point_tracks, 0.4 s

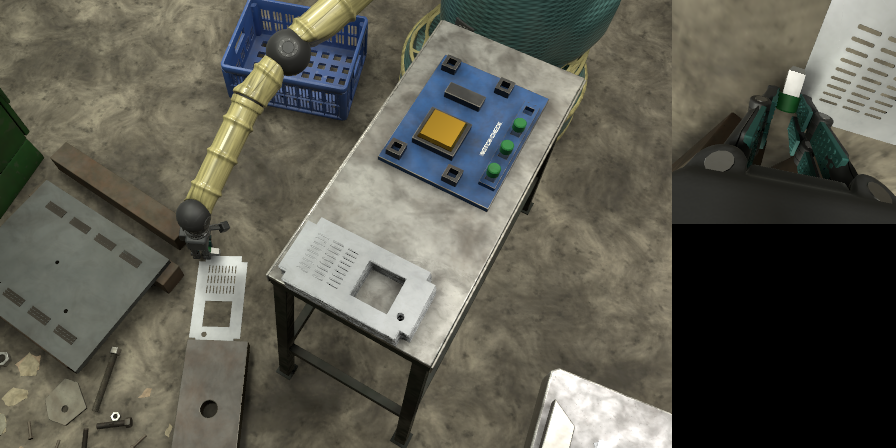R -383 73 1867, -9 41 91, -2 91 -41, 23. Base. Camera 1721, -2 -45 -89
0: (197.1, 231.9, 1.758)
1: (202.2, 241.5, 1.876)
2: (200.5, 255.5, 1.858)
base: (0.000, 0.000, 0.000)

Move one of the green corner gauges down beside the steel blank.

0: (198.5, 224.8, 1.764)
1: (201.8, 244.8, 1.869)
2: (200.8, 250.8, 1.858)
base: (0.000, 0.000, -0.001)
